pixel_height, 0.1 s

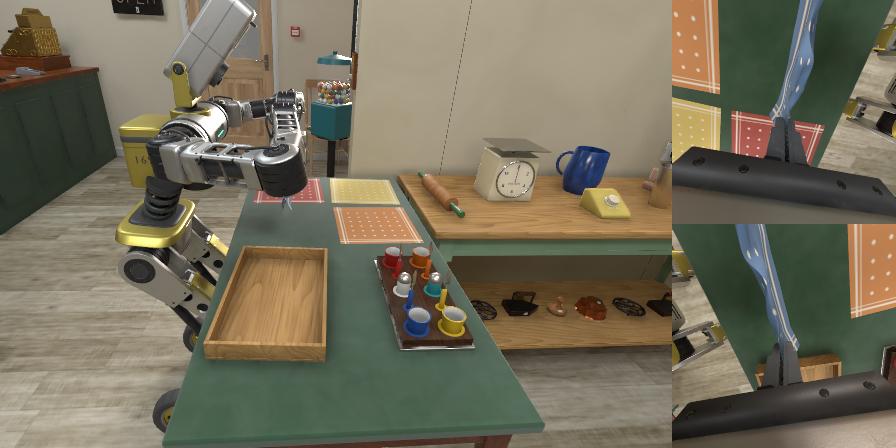R -123 397 936, 0 100 -1, 100 0 6, 2. L -136 398 1125, 0 100 0, -100 0 -6, 2. Base. Camera 543, 2 46 89, 100 -4 0

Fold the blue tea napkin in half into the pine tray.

R284191145500500500498 L287169145500500500498 B500500499
